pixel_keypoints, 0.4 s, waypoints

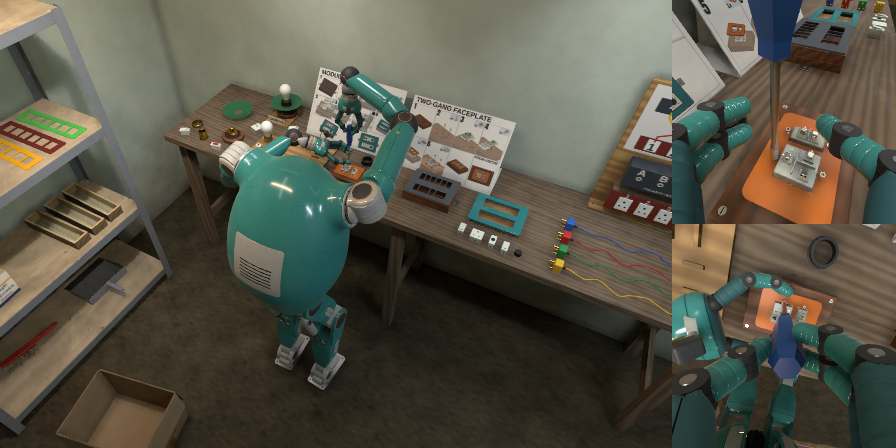R 53 -374 1884, 1 66 75, 99 11 -11, 15, tips 0 -17 145, 12 14 146, -12 16 146. L 49 -280 1974, 94 31 17, -12 73 -67, 49, tips 0 34 145, 12 -33 146, -12 -32 146. Base. Camera 2171, 0 -68 -73

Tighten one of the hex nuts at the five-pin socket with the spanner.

R513320499510360496514356503t500513495i500493498m500490496 L484384499510405502512391498t500500500i500500500m500500500 B500499500
